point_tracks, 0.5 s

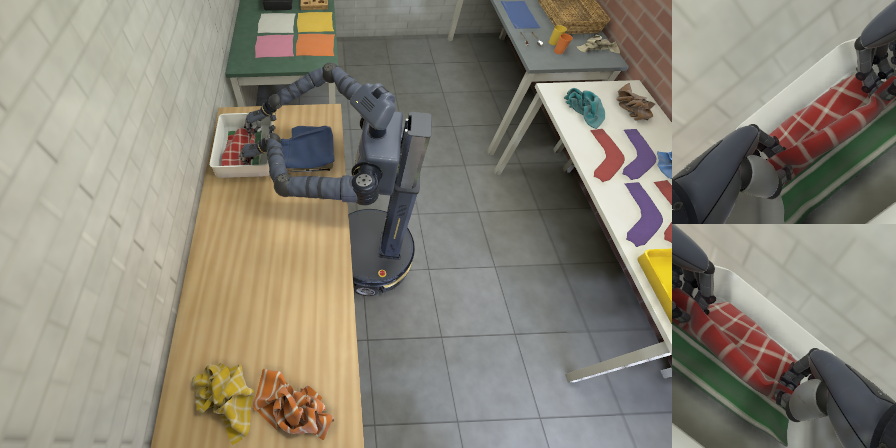R -447 -493 1940, -23 59 77, -96 0 -29, 0, tips 18 45 122, 20 60 126, 4 58 125, -13 52 122, -28 53 110. L -440 -332 1839, -24 45 86, 97 19 17, 0, tips 17 -46 120, 21 -61 125, 4 -60 125, -13 -56 122, -28 -58 109. Base. Camera 1423, -1 -53 -85
0: (253.2, 113.0, 1.847)
1: (253.9, 131.6, 1.943)
2: (250.1, 131.3, 1.937)
3: (0.018, 0.045, 0.122)
4: (0.020, 0.060, 0.126)
5: (0.004, 0.058, 0.125)
6: (-0.013, 0.052, 0.122)
7: (-0.028, 0.053, 0.110)
10: (249.7, 142.7, 1.736)
11: (250.8, 158.3, 1.841)
12: (246.8, 157.5, 1.837)
13: (0.017, -0.046, 0.120)
14: (0.021, -0.061, 0.125)
15: (0.004, -0.060, 0.125)
16: (-0.013, -0.056, 0.122)
17: (-0.028, -0.058, 0.109)
base: (0.000, 0.000, 0.000)

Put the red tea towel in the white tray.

0: (254.4, 112.9, 1.848)
1: (255.7, 131.5, 1.944)
2: (251.9, 131.4, 1.938)
3: (0.019, 0.064, 0.112)
4: (0.020, 0.041, 0.119)
5: (0.004, 0.051, 0.122)
6: (-0.012, 0.052, 0.121)
10: (250.1, 142.9, 1.735)
11: (251.9, 158.4, 1.841)
12: (248.0, 157.6, 1.838)
13: (0.018, -0.061, 0.113)
14: (0.020, -0.047, 0.120)
15: (0.004, -0.053, 0.122)
16: (-0.013, -0.055, 0.122)
